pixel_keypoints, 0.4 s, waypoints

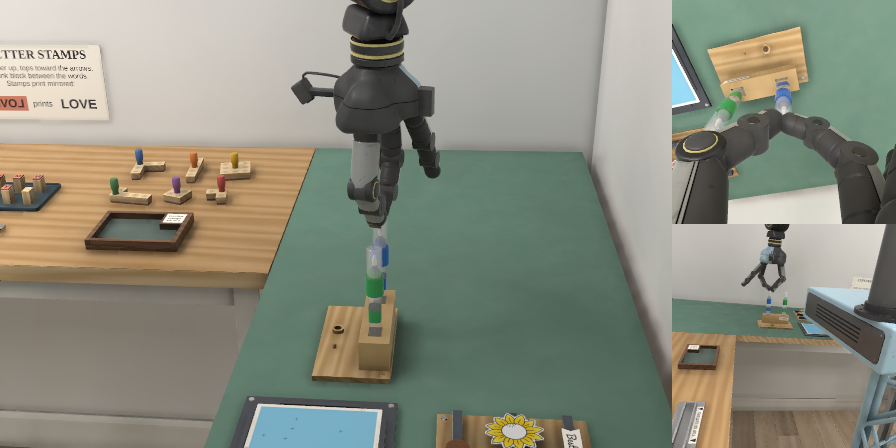R 52 -22 1095, 4 90 44, 38 -42 83, 0, tips 0 -12 174, 30 115 165, 0 5 172, -30 117 164. Camera 630, -3 -90 -43

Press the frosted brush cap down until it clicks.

R541331501540479501545469501t500510496i500489507m500490497r500487509
